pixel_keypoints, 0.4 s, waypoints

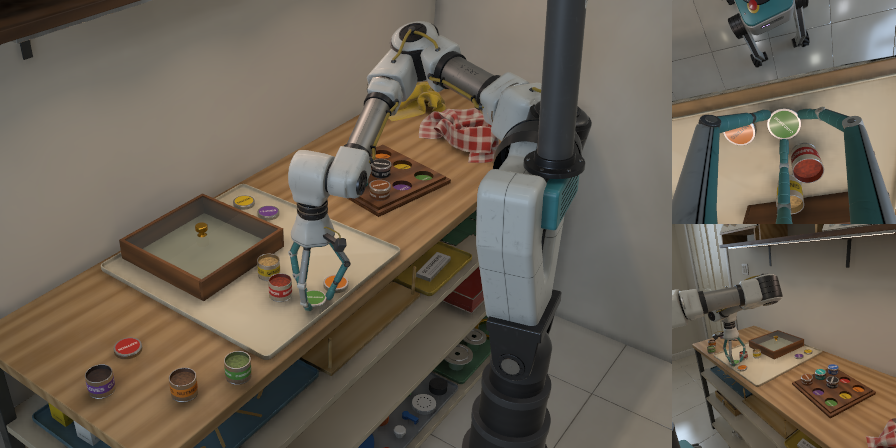R -45 150 1678, 0 84 54, -98 10 -16, 47, tips 0 -29 199, 26 15 200, -27 16 199. Base. Camera 1047, 0 -84 -54

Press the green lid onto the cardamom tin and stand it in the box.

R453518456469593455443598457t500516496i479487493m521488493 B500500500
